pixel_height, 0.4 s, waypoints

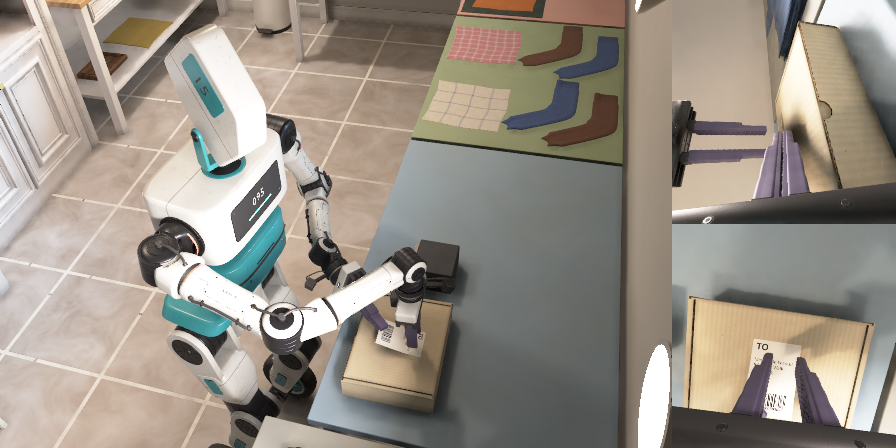R 95 1337 989, 6 100 2, -27 3 -96, 31. L 20 1360 1040, 56 23 -80, -28 96 8, 0. Base. Camera 1452, -5 69 72, 100 7 0

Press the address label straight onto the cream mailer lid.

R414334102498500504505 L380326088501500501499 B500500500
